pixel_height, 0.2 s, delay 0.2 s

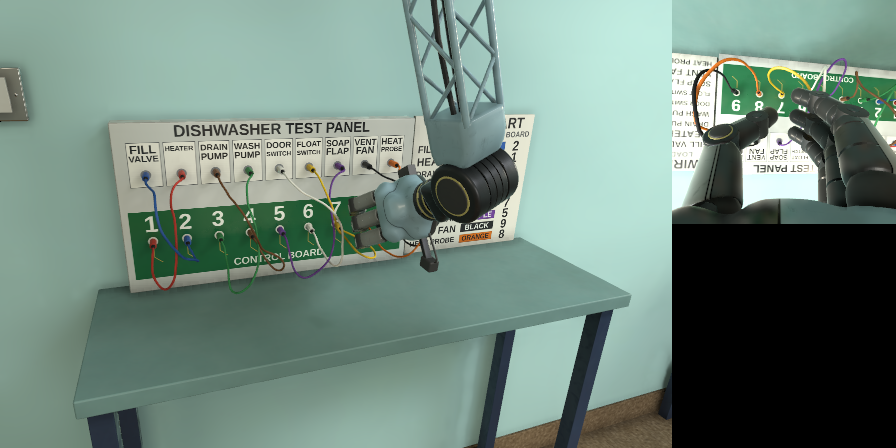R 78 285 796, -37 49 79, -90 0 -43, 15, tips 0 -20 176, 30 17 178, 0 18 178, -30 17 178. Camera 450, 1 34 94, 100 -3 0

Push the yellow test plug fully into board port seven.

R361225145506500503499t500500500i500500500m500500500r500500500
